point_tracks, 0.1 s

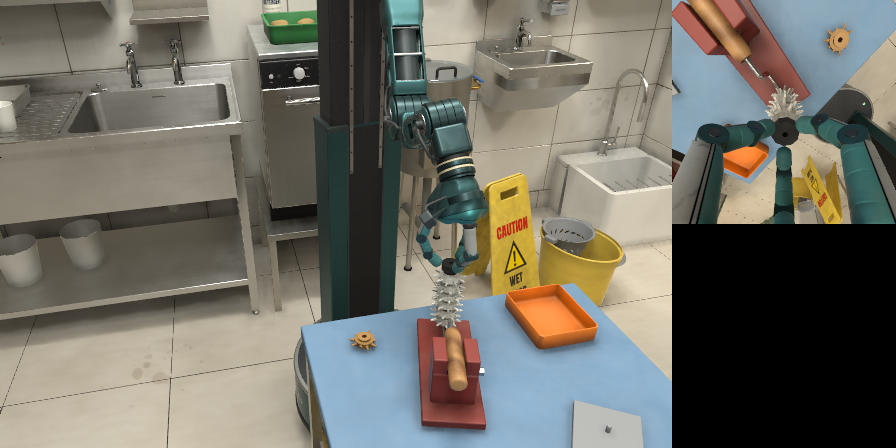R 202 63 981, 2 87 50, -33 -47 82, 31, tips 0 -20 149, 21 12 152, -24 14 153. Base. Camera 1591, -2 -86 -50
0: (457.0, 197.8, 0.921)
1: (458.2, 266.9, 0.959)
2: (443.6, 251.6, 1.002)
3: (0.000, -0.020, 0.149)
4: (0.021, 0.012, 0.152)
5: (-0.024, 0.014, 0.153)
base: (0.000, 0.000, 0.000)

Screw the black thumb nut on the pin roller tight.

0: (454.9, 181.2, 0.911)
1: (456.4, 252.4, 0.946)
2: (441.9, 238.7, 0.988)
3: (0.000, -0.019, 0.149)
4: (0.021, 0.013, 0.152)
5: (-0.025, 0.014, 0.153)
